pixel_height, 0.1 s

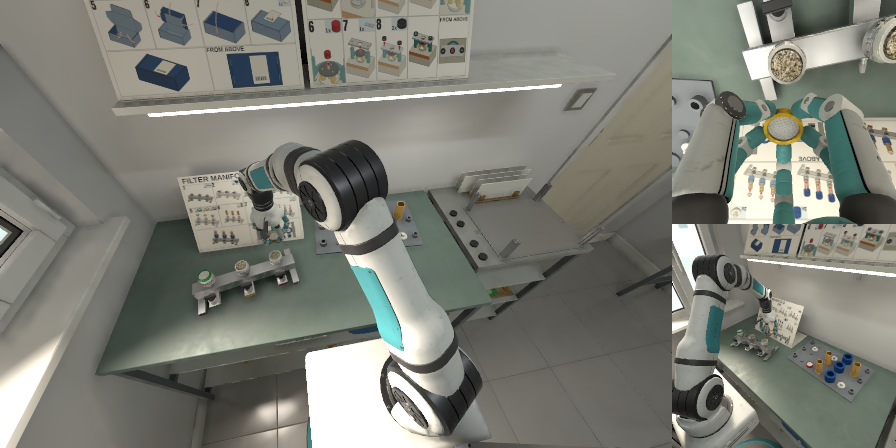R -217 668 529, 0 100 1, -71 0 70, 37, tips 0 -27 146, 25 -8 147, 15 21 147, -16 22 146, -26 -8 147. Base. Camera 817, 0 75 66, 100 0 0

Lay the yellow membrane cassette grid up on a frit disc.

R258242157499494500485t500505498i494502498m495494497r504495497l507502498
